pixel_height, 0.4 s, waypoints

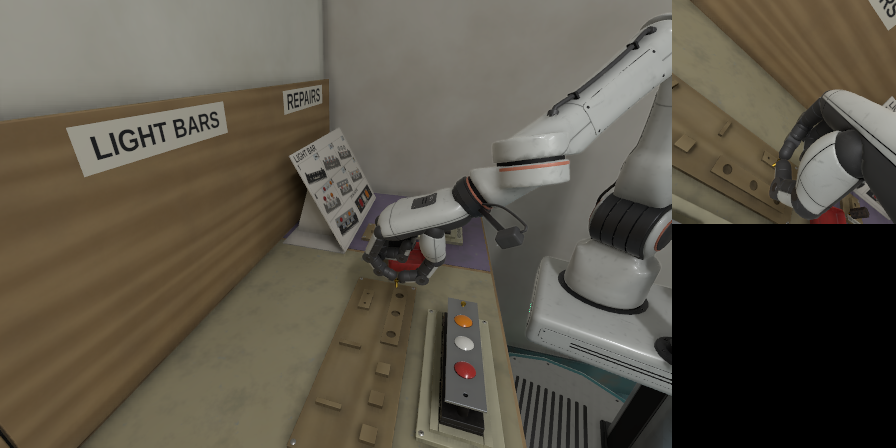R 110 360 483, -6 99 16, -94 -11 32, 0, tips 24 54 154, 27 77 157, 9 63 95, -14 59 84, -31 58 76. Base. Camera 471, 0 45 89, 100 0 0

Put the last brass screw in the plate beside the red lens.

R425306127500500499500t501504498i501496498m500501495r500501496l500501497 B500500500
